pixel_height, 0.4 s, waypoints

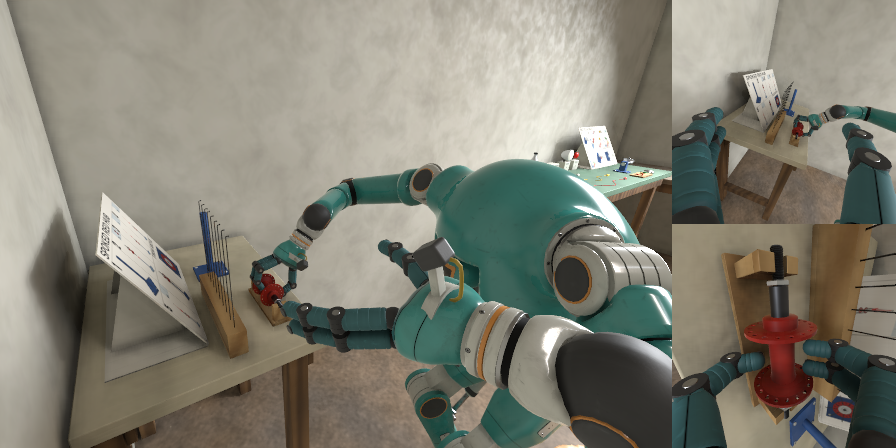R -175 483 730, -55 76 -35, -64 -65 -41, 36, tips 0 -27 129, 12 26 130, -12 26 130. L 17 196 320, -68 11 72, 70 -21 69, 126, tips 0 75 145, 12 -74 147, -12 -74 147. Base. Camera 525, 1 37 93, 100 -2 0

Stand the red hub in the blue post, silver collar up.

R264290041500500502487t500505500i500492500m500492500 L347280328500500500500 B500500500
